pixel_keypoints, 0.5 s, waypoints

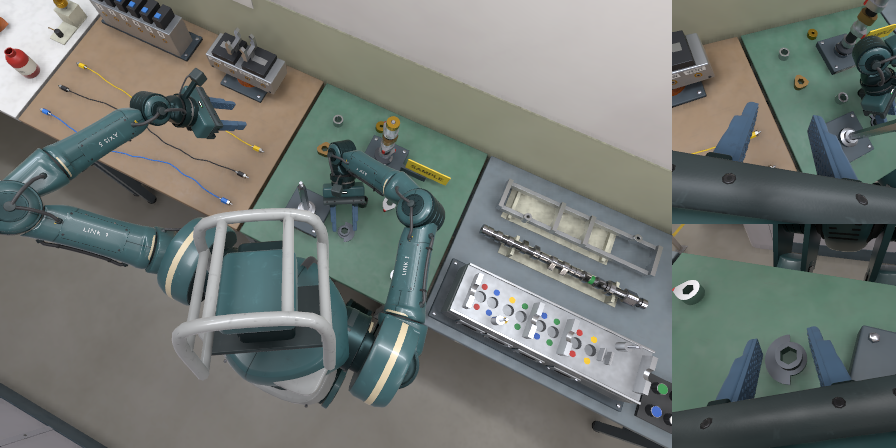R 24 6 1153, 4 92 39, -100 5 -2, 46. L -241 -259 981, 61 -14 78, 49 84 -23, 51. Base. Camera 1162, 0 -27 -96

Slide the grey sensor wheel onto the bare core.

R506448524519506523496507523 L354331500405354500392320500 B500500500
